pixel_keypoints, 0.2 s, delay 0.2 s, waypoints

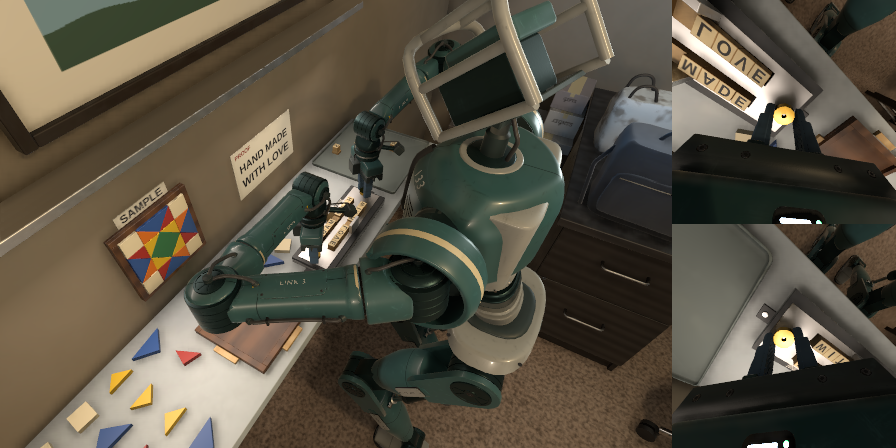R 80 -97 1126, 0 68 73, 35 69 -64, 27. L -51 71 972, 0 68 73, -5 73 -68, 27. Base. Camera 802, -1 -68 -73

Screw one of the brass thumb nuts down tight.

R530396501530443496525453506 L477491499472546509484537490 B499500500
